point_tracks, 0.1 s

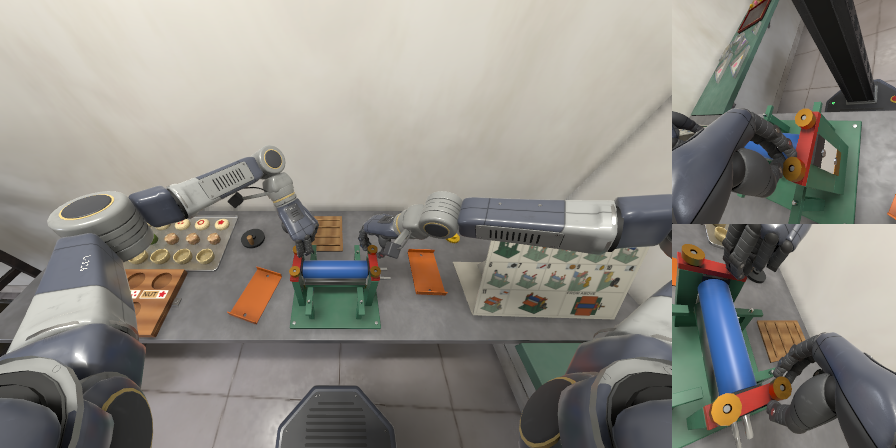R 102 70 613, 0 67 75, -71 -53 47, 27, tips 15 25 124, 24 67 126, 6 67 126, -10 40 66, -22 39 60. L -98 68 611, 2 67 74, -63 -57 53, 0, tips 4 -53 117, 24 -59 126, 6 -58 126, -10 -43 56, -22 -42 51. Base. Head 0 48. Camera 1523, 0 -67 -74
0: (378.6, 218.6, 0.524)
1: (379.0, 253.5, 0.602)
2: (365.6, 243.6, 0.624)
3: (0.015, 0.025, 0.124)
4: (0.024, 0.067, 0.126)
5: (0.006, 0.067, 0.126)
6: (-0.010, 0.040, 0.066)
7: (-0.022, 0.039, 0.060)
10: (291.9, 217.7, 0.522)
11: (296.9, 245.6, 0.616)
12: (300.9, 250.2, 0.606)
13: (0.004, -0.053, 0.117)
14: (0.024, -0.059, 0.126)
15: (0.006, -0.058, 0.126)
16: (-0.010, -0.043, 0.056)
17: (-0.022, -0.042, 0.051)
base: (0.000, 0.000, 0.000)
head: (0.002, 0.839)

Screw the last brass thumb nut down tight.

0: (377.8, 218.5, 0.525)
1: (375.6, 251.1, 0.608)
2: (368.2, 245.6, 0.621)
3: (0.015, 0.035, 0.124)
4: (0.024, 0.059, 0.126)
5: (0.006, 0.061, 0.126)
6: (-0.010, 0.040, 0.065)
7: (-0.021, 0.039, 0.060)
10: (290.1, 217.7, 0.526)
11: (294.9, 245.2, 0.621)
12: (298.8, 249.8, 0.611)
13: (0.015, -0.040, 0.123)
14: (0.023, -0.054, 0.124)
15: (0.006, -0.052, 0.124)
16: (-0.010, -0.043, 0.057)
17: (-0.021, -0.041, 0.051)
